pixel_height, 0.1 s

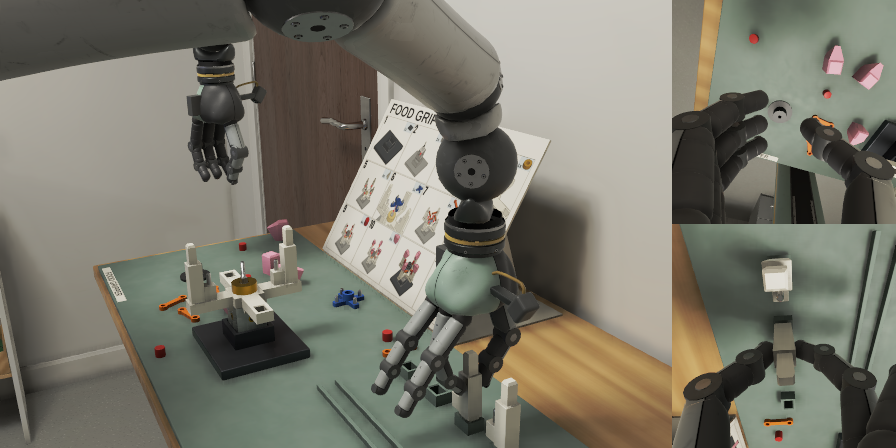R 128 406 682, 0 100 0, -89 0 -45, 11, tips 0 -15 144, 23 97 134, 0 14 146, -23 97 134. L -197 300 1180, -1 100 1, 66 1 -75, 28, tips 0 24 145, 23 -22 146, 0 -22 146, -23 -21 146. Base. Camera 479, -1 32 95, 100 4 0

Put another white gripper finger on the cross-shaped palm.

R470376073500500500489t500523488i500493505m500465479r500493505 L223170179500500500501t500500500i500500500m500500500r500500500 B500500500
